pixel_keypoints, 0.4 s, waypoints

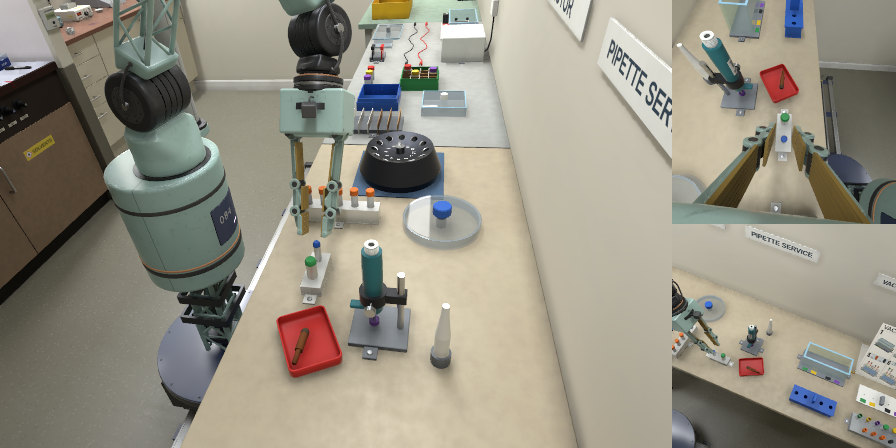R -40 -3 834, -3 98 17, -96 -8 28, 34. Base. Camera 622, -8 -79 -61

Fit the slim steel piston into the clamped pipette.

R483427526493521531467517529 B500500500
